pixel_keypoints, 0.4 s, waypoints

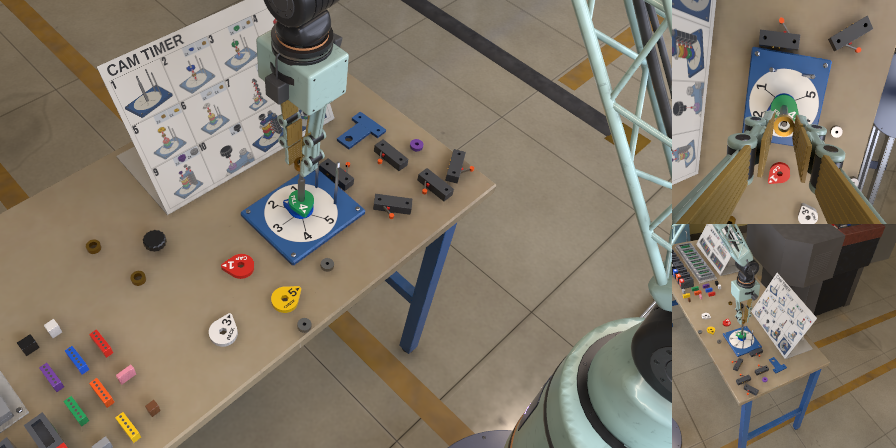R -60 -117 1187, -5 59 80, 70 59 -40, 25. Camera 1860, 5 -59 -80

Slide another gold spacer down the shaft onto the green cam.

R465363545458424540471441544
